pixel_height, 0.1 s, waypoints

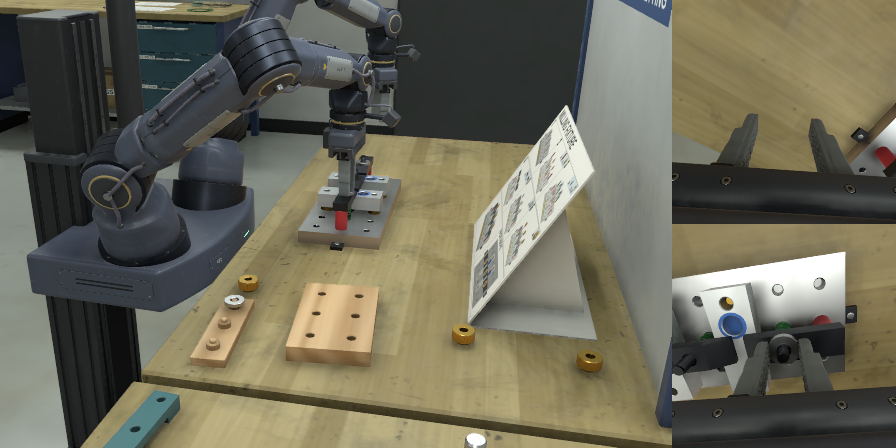R 28 465 1338, 0 100 1, -25 1 -97, 28. L 114 427 1777, 0 100 0, 27 0 -96, 49. Base. Camera 559, 1 38 93, 100 -1 0

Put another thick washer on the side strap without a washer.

R346186094499500500513 L378113133499500500500
